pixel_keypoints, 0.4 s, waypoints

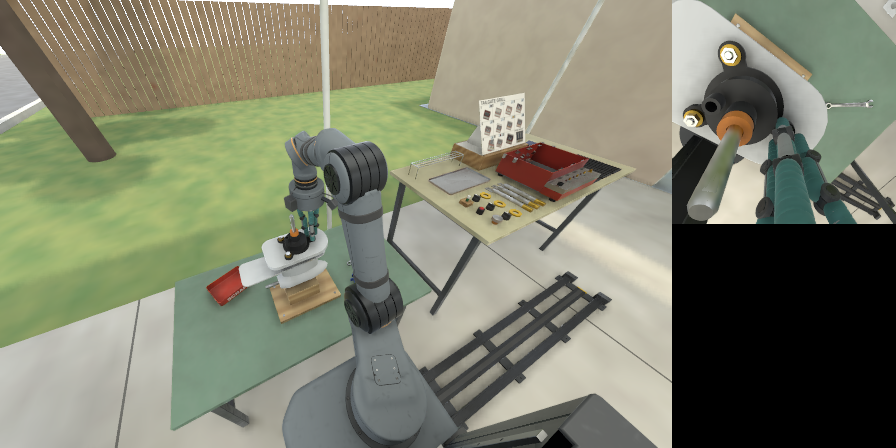R -84 33 765, 0 74 68, -27 -65 71, 18. Base. Camera 864, 0 -74 -67

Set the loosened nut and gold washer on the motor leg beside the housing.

R478464498480511502480502493 B500500500
